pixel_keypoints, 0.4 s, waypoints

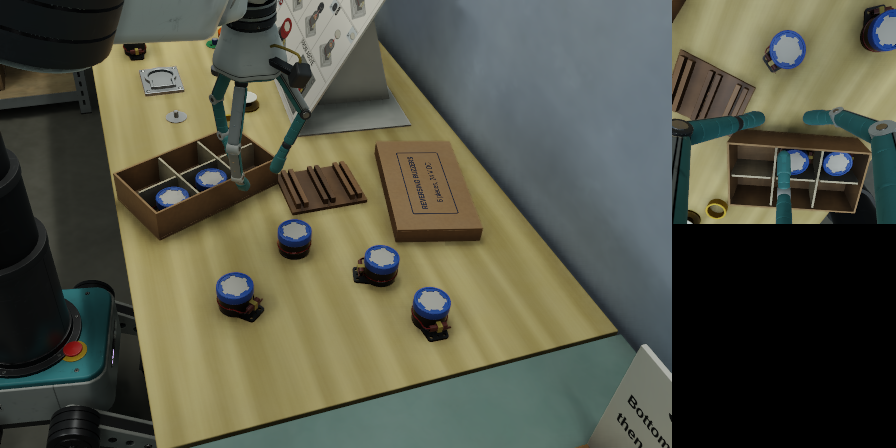R -110 -72 898, -7 75 66, -95 15 -27, 48, tips 0 -30 199, 26 15 199, -26 15 199. Base. Camera 624, 6 -75 -66

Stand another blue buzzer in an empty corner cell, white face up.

R547368416558480430515505417t500500500i500500500m501500500 B500500500
